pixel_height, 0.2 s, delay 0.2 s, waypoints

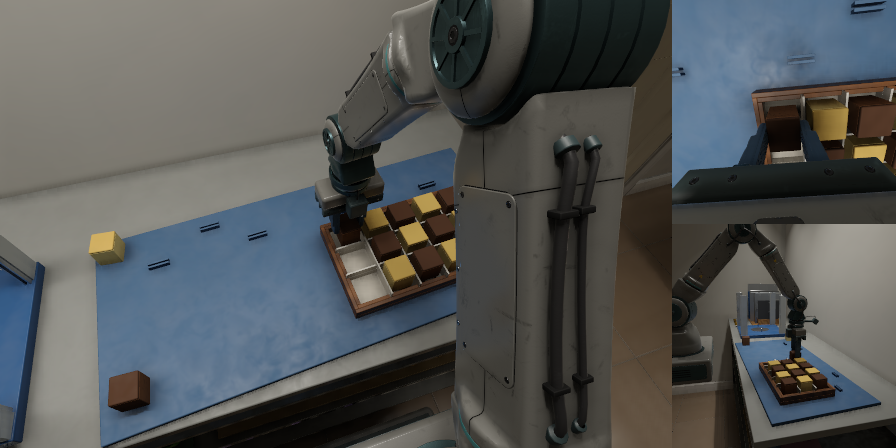R 29 611 428, 0 100 0, 94 0 35, 38. Base. Camera 696, 1 82 57, 100 -1 0

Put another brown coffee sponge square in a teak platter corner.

R346227070500501500509 B500500500
